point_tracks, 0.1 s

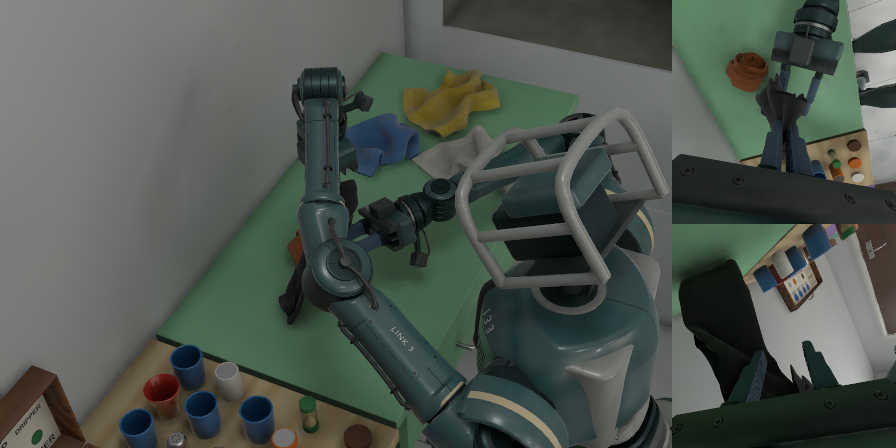R 6 41 1785, -86 40 -32, 46 31 -83, 45. L -9 -57 1710, 6 70 71, 51 59 -62, 6. Base. Camera 2174, -8 -72 -68
0: (397.4, 218.8, 1.824)
1: (329.7, 240.9, 1.812)
2: (347.4, 253.5, 1.758)
10: (324.6, 132.4, 1.625)
11: (333.6, 193.0, 1.702)
12: (325.3, 183.7, 1.718)
base: (0.000, 0.000, 0.000)

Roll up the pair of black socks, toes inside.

0: (397.4, 218.9, 1.823)
1: (329.7, 240.9, 1.812)
2: (347.4, 253.6, 1.758)
10: (324.8, 132.8, 1.624)
11: (334.6, 194.5, 1.699)
12: (326.5, 185.7, 1.715)
